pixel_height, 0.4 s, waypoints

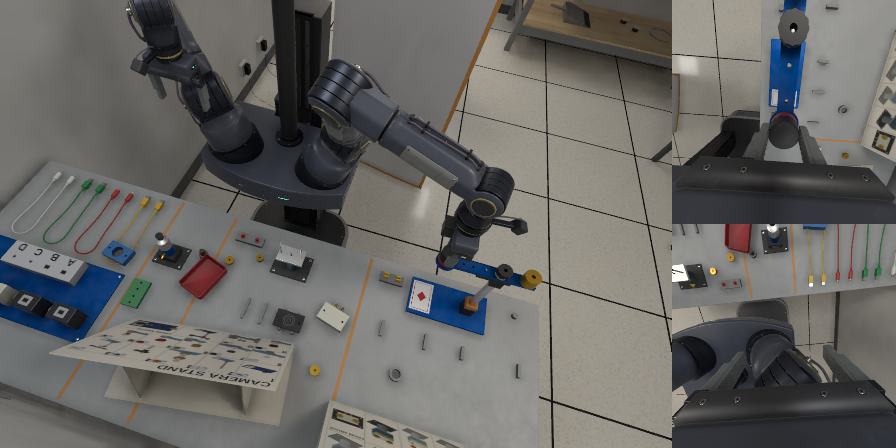R -335 648 755, 0 100 0, -95 0 30, 110. L 311 724 387, 4 100 -1, -30 0 -95, 40. Base. Camera 1002, 6 85 53, 100 -7 0

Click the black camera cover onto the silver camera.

R183098353 L450253274499500499496 B500500500
